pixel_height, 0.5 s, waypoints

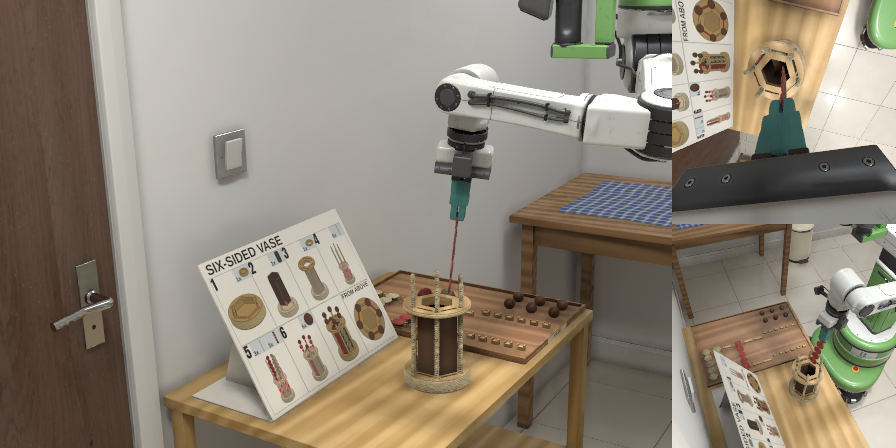R 201 443 1564, -10 99 8, 97 11 -22, 3. Base. Camera 774, -1 28 96, 100 3 0

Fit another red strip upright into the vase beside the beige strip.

R455214323492486489501 B500500500
